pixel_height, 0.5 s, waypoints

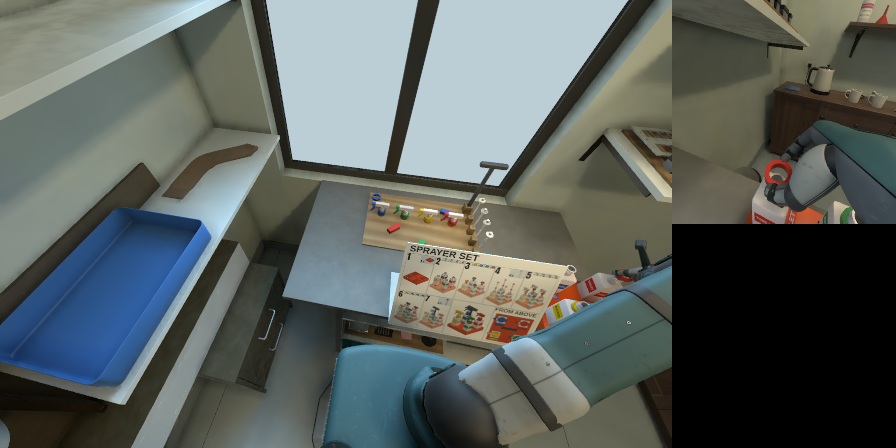R 856 673 334, 12 84 53, 98 0 -22, 20, tips 15 25 124, 15 76 125, 7 45 66. Base. Camera 855, 0 79 61, 100 0 0

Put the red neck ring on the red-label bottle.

R622275170495501514485t500504499i500497500m500500500
